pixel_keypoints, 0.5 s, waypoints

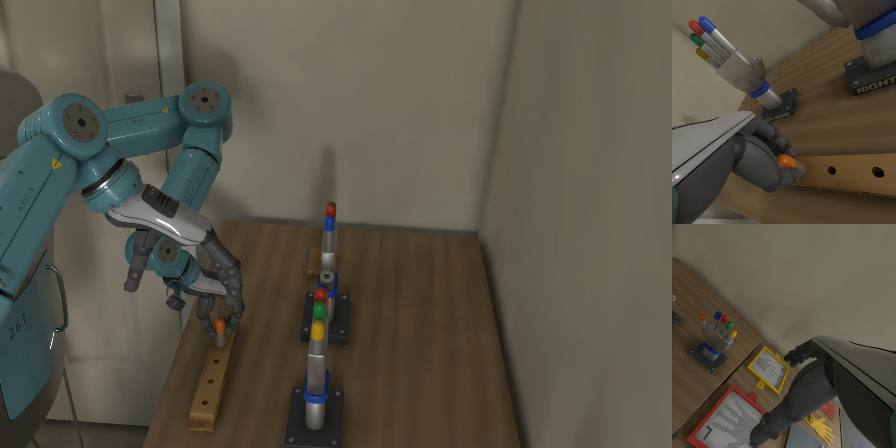R -180 72 864, -4 85 53, 100 6 -2, 96, tips 15 -12 123, 21 106 124, 4 106 125. L -207 187 1337, -4 85 53, -84 26 -48, 13, tips 15 -30 124, 24 -56 125, 7 -60 125. Camera 1735, 4 -85 -53

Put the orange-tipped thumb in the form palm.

R339458500297586500395596500 L384549486381634489392629485t501490497i499504499m499505498
